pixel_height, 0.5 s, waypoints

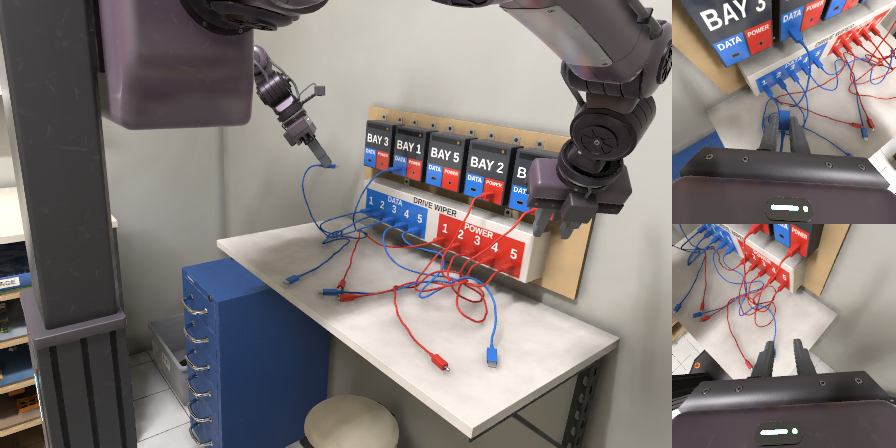R 319 212 665, 9 79 61, 99 0 -15, 27. L -14 235 1191, 62 79 -1, -1 0 -100, 15. Base. Camera 453, 2 31 95, 100 -5 0

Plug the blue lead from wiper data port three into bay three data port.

R552227241500500500500 L340157223500431500485 B500500500
